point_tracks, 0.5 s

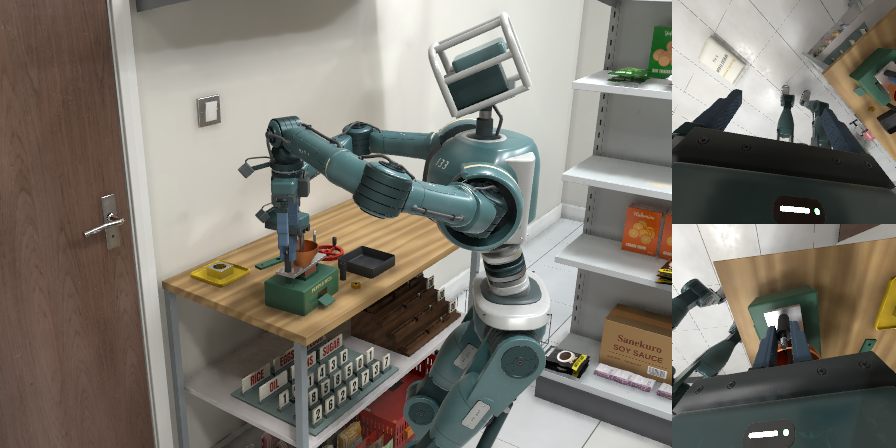R -126 82 1895, 0 94 35, -86 -18 47, 19. L -100 11 1521, 0 94 35, 11 -35 93, 110. Base. Camera 904, 0 -93 -35
0: (286.0, 211.4, 1.852)
1: (293.1, 255.8, 1.886)
2: (280.9, 252.9, 1.904)
10: (286.1, 173.7, 1.478)
11: (292.7, 217.7, 1.581)
12: (281.9, 239.9, 1.461)
base: (0.000, 0.000, 0.000)

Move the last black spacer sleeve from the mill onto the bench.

0: (285.3, 200.8, 1.842)
1: (289.7, 245.0, 1.880)
2: (283.0, 243.5, 1.890)
